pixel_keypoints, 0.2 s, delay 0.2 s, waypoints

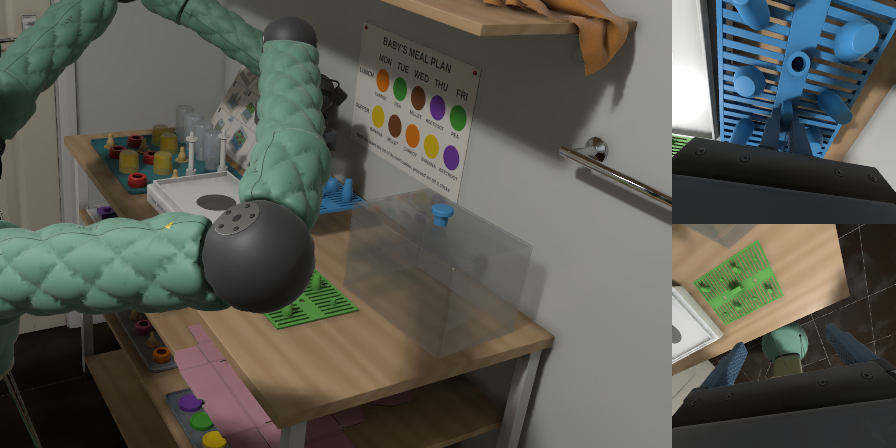R -92 -89 1311, -10 90 43, 31 43 -84, 110. L -67 -105 1856, -10 90 43, 85 -14 50, 12. Camera 798, 10 -90 -42

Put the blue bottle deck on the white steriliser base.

R449314501434398500454441500 L441351481441424480433426483
